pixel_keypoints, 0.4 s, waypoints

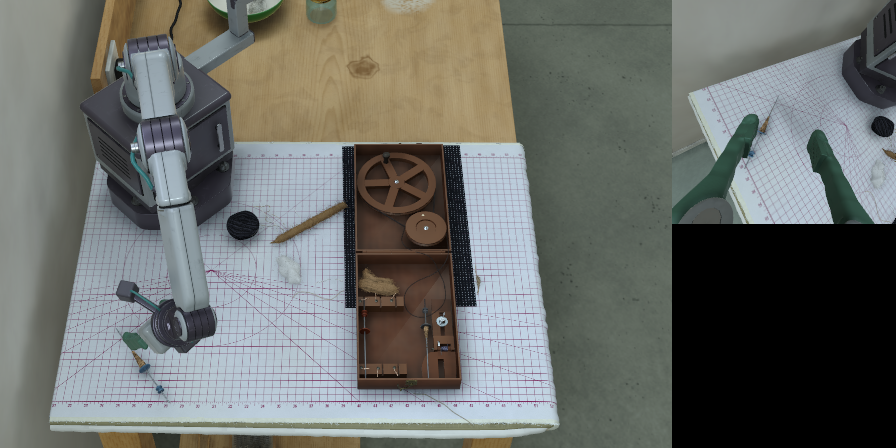R -283 154 1712, -43 10 90, 68 -63 39, 60. Camera 1580, 0 -61 -79

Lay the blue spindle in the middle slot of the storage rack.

R330685524284690522328650521
